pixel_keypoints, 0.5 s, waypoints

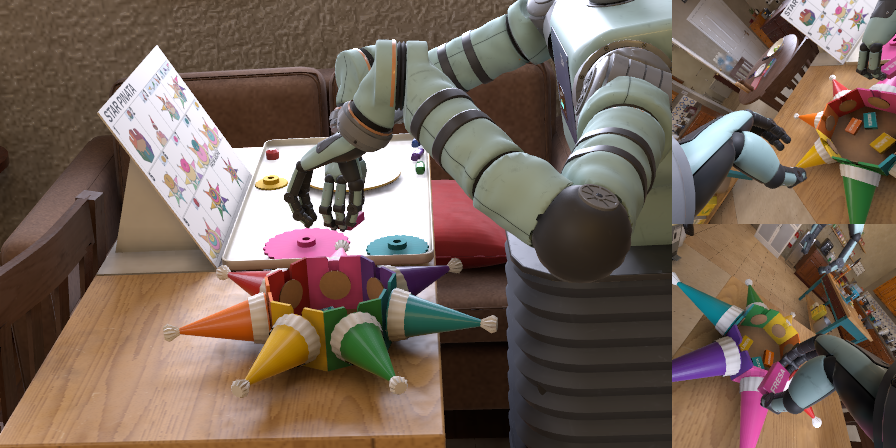R 17 -10 1559, 7 92 39, -48 37 -79, 37, tips 13 12 105, 17 62 105, 3 62 105. L -7 -9 1324, 6 92 38, 95 6 -31, 36, tips 13 -15 105, 18 -64 105, 3 -64 105. Base. Camera 716, -7 -92 -38

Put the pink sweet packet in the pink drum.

R488463451501579448486597455t501515498i500491498m500495499 L486342500516489500471485500t500501500m500500500 B500500500
